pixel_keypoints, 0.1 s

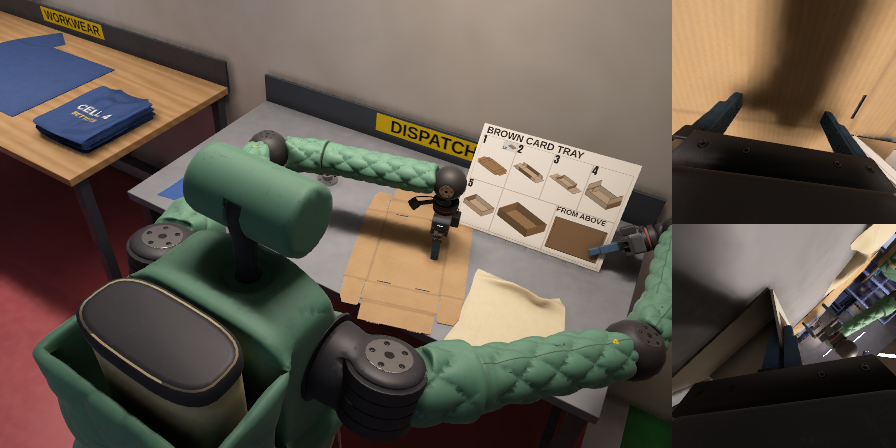R 700 74 1471, -86 26 43, -42 11 -90, 3. L 291 51 1535, -1 75 66, 32 -62 72, 110. Base. Camera 1054, 2 -76 -65

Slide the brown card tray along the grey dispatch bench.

R806525499757540496757542501 L607477501605503503596550499
